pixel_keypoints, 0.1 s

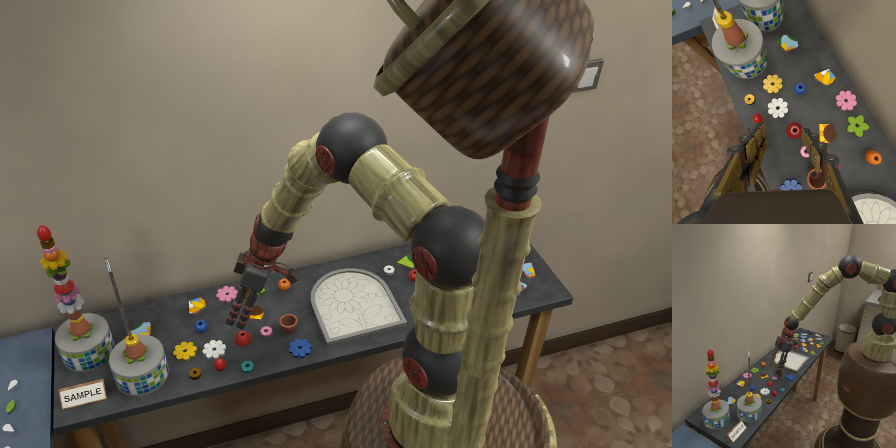R -224 200 1581, -34 70 63, 11 -64 76, 57. Base. Camera 2047, -1 -77 -64

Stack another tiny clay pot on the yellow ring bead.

R440572524424641522426605521 B500500500
